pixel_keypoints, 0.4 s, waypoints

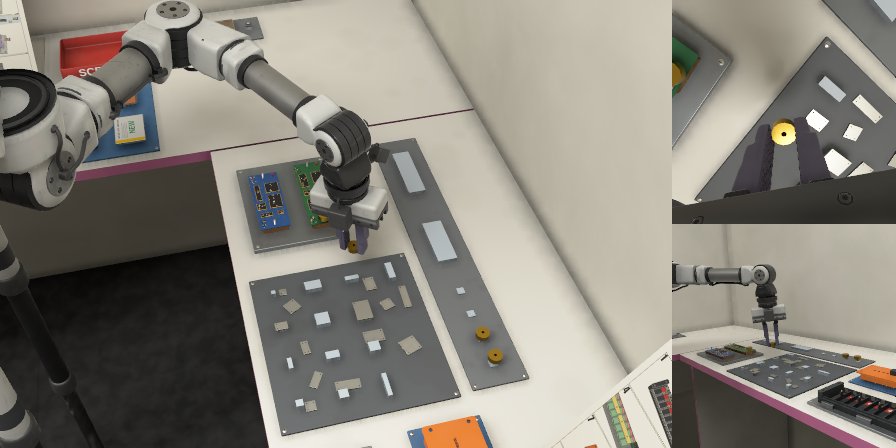R 28 31 1284, 9 68 72, 91 24 -34, 20. Base. Camera 1018, 0 -69 -73

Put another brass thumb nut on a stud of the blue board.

R462415530459494523471493534
